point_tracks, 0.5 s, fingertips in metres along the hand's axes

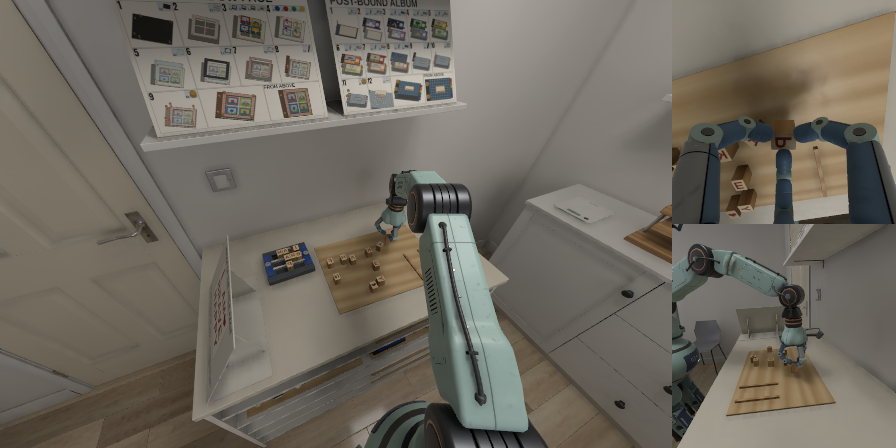R 225 50 951, -1 75 66, 90 29 -31, 25, tips 0 -21 132, 17 10 132, -17 10 132. Base. Camera 722, 0 -76 -65
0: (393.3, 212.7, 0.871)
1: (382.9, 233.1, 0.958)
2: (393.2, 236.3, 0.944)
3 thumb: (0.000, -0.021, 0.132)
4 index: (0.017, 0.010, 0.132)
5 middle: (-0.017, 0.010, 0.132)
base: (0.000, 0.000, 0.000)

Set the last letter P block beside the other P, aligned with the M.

0: (374.3, 211.3, 0.828)
1: (367.2, 235.5, 0.903)
2: (373.2, 233.0, 0.914)
3 thumb: (0.000, -0.015, 0.129)
4 index: (0.009, 0.005, 0.127)
5 middle: (-0.009, 0.005, 0.127)
